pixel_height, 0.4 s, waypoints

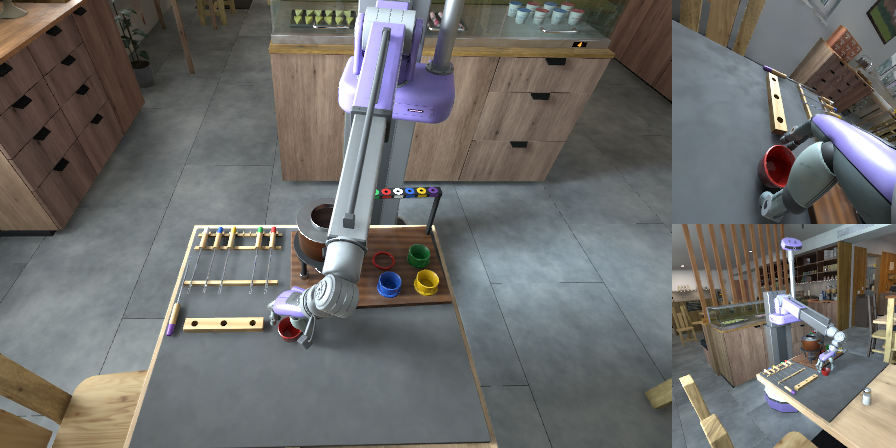R -86 797 430, 0 100 0, -86 0 52, 70, tips 15 5 122, 24 90 123, 6 90 123, -8 32 79, -18 32 70. Base. Camera 841, 2 72 69, 100 -3 0

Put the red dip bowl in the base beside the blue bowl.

R289327042500500500496t500504499i500497500m500497499r500500500l500500500 B500500500
